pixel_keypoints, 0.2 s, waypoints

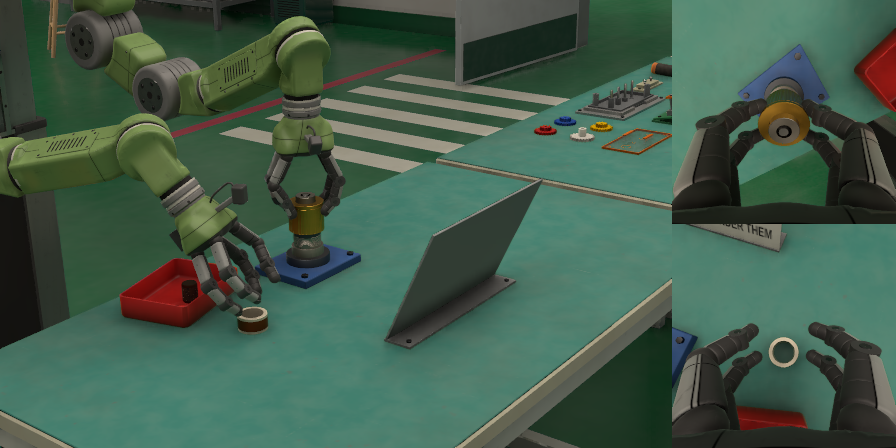R -116 94 1583, 59 80 10, -31 34 -89, 55, tips 19 -36 146, 18 35 146, -18 35 146, -18 -36 146. L -48 -29 1772, 3 93 36, -97 11 -21, 36, tips 19 26 145, 18 -26 146, -18 -26 145, -18 26 146. Base. Camera 700, -3 -94 -35

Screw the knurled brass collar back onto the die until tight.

R366497500427581501406615499t500500500i500500500m500500500r500499500 L466371502457481503482477501t498469486i511545475m511545474r511455474 B500500500
